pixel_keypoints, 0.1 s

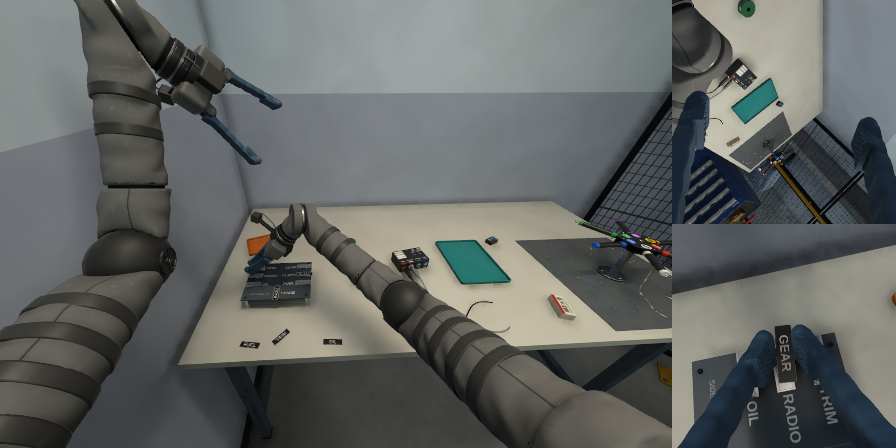R -262 134 733, -69 59 42, 1 -57 82, 14. L -155 -201 506, 57 31 76, 26 -95 19, 124. Camera 596, 0 -83 -56

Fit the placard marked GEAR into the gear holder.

R464527510440562519443554508 L374299500438319500417405500
